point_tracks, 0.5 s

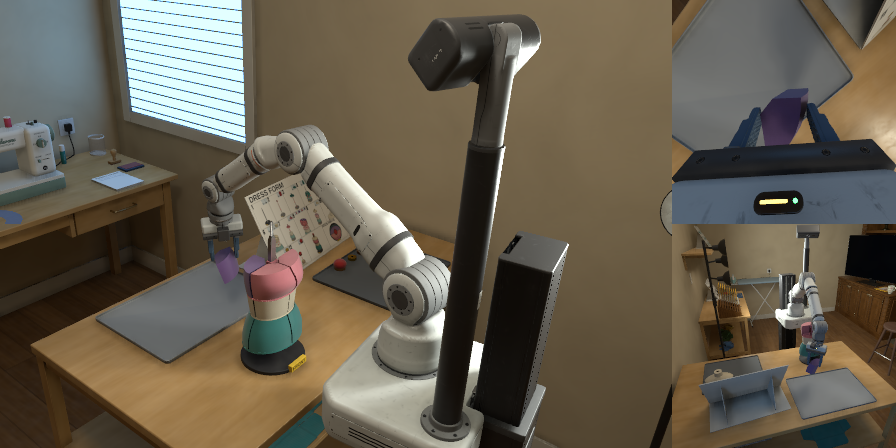R -323 88 1704, -3 83 55, 96 -12 24, 58. Base. Camera 977, 4 -91 -42
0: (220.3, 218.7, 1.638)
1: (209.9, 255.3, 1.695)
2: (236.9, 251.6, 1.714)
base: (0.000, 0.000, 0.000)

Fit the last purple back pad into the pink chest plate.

0: (230.3, 208.5, 1.603)
1: (224.8, 251.9, 1.634)
2: (243.9, 242.0, 1.682)
